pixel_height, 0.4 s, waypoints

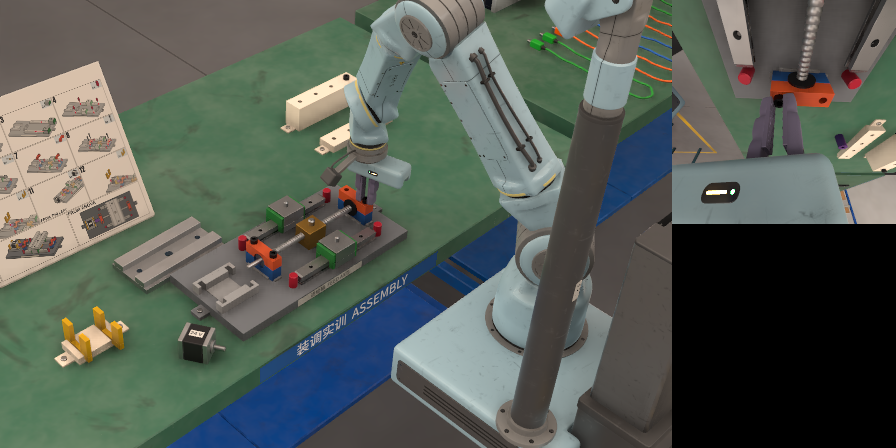R 100 1140 1482, -1 100 0, -87 0 50, 10. Base. Camera 1217, 3 63 77, 100 -4 0

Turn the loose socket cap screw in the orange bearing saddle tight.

R363193076499557500490 B500500500
